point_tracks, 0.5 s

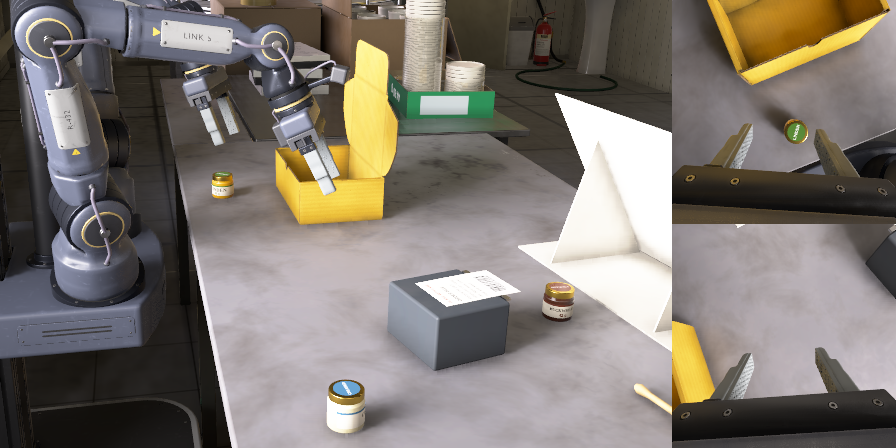R -10 -72 1335, 42 86 29, -7 35 -93, 72. L -215 -178 1653, 32 90 28, -23 36 -90, 72. Base. Camera 532, 2 -94 -35
0: (295.7, 108.6, 1.300)
1: (330.8, 168.6, 1.378)
2: (326.1, 186.1, 1.292)
10: (202.2, 73.3, 1.620)
11: (216.3, 138.3, 1.611)
12: (232.7, 125.9, 1.695)
base: (0.000, 0.000, 0.000)

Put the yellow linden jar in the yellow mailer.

0: (294.2, 128.8, 1.167)
1: (339.0, 198.3, 1.228)
2: (315.2, 218.5, 1.148)
10: (184.7, 74.6, 1.610)
11: (192.3, 140.9, 1.600)
12: (215.2, 129.3, 1.681)
base: (0.000, 0.000, -0.001)
